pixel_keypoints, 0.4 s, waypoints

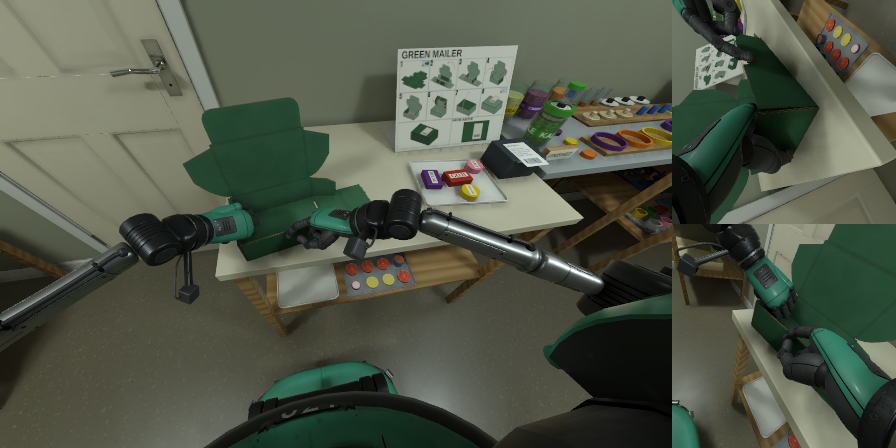R -49 58 492, -34 67 66, -76 -61 23, 0, tips 33 78 95, 29 109 121, 5 40 64, -10 38 59, -22 37 55. L -236 14 554, -31 0 95, -93 23 -30, 6, tips 13 -37 124, 21 -58 125, 5 -57 125, -13 -56 123, -27 -61 109. Base. Head -11 45. Camera 478, 3 -61 -79

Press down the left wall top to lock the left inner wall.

R495479504480541503474532503t499499500i499501500m500499500r500500500l500500500 L398509500401508502409506498t501492498i500504499m499503499r500502499l500500500 B500500499 E505500
